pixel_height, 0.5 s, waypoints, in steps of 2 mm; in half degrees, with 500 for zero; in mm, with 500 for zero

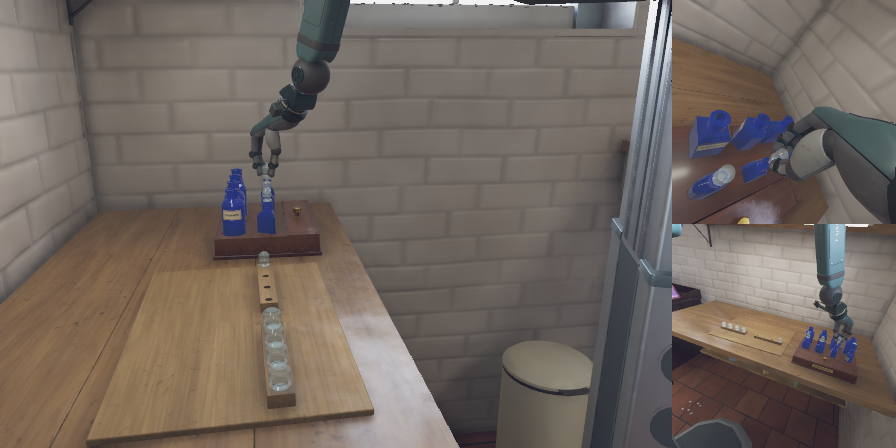R -152 219 1183, -4 100 3, -74 -5 67, 10, tips 14 35 124, 24 59 125, 6 61 125. Camera 1159, 0 28 96, 100 0 0

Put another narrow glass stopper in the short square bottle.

R266173465500500500490t502519493i498491497m500490496
